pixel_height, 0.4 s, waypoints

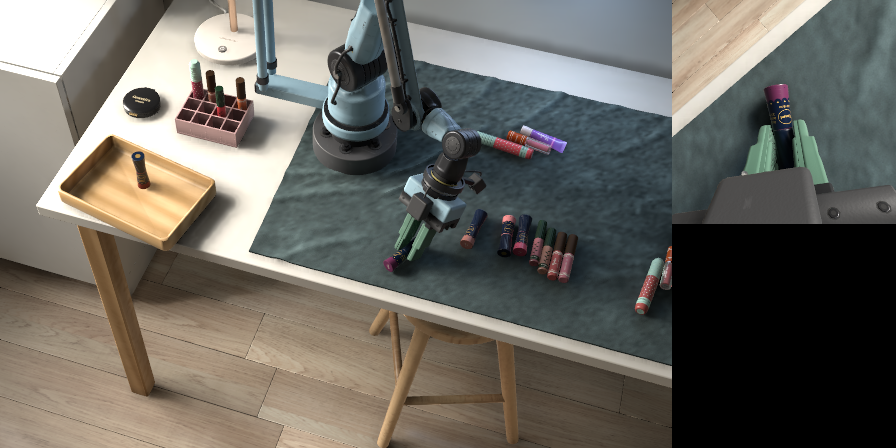R 142 1301 970, -34 89 -30, -67 0 74, 20. Camera 1327, 1 79 62, 100 -1 0

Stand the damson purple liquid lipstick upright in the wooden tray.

R354217086532475533496
